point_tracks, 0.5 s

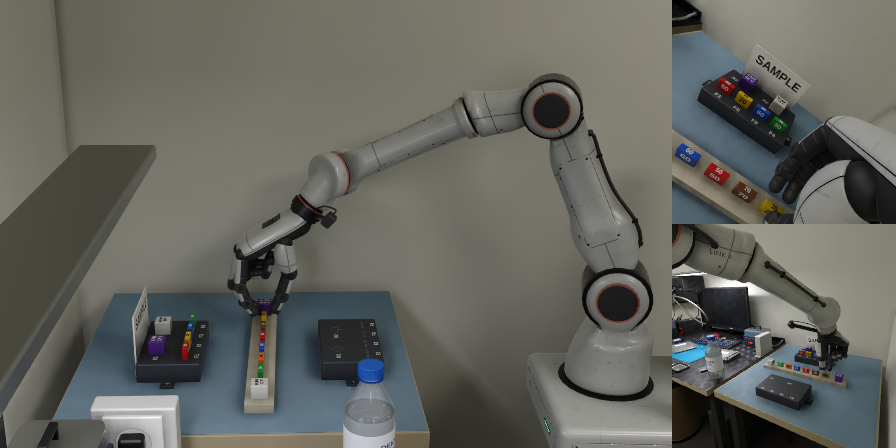R -140 156 1667, -2 95 31, -100 -1 -5, 20, tips 22 46 176, 33 87 178, 9 86 178, -14 57 94, -30 55 85. Camera 734, 1 -95 -31
0: (262.7, 245.3, 1.630)
1: (273.2, 303.6, 1.669)
2: (252.8, 303.5, 1.666)
3: (0.022, 0.046, 0.176)
4: (0.033, 0.087, 0.178)
5: (0.009, 0.086, 0.178)
6: (-0.014, 0.057, 0.094)
7: (-0.030, 0.055, 0.085)

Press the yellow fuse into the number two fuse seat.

0: (262.8, 253.2, 1.635)
1: (269.1, 311.1, 1.673)
2: (256.8, 311.1, 1.672)
3: (0.022, 0.052, 0.176)
4: (0.033, 0.077, 0.178)
5: (0.009, 0.076, 0.178)
7: (-0.029, 0.055, 0.084)
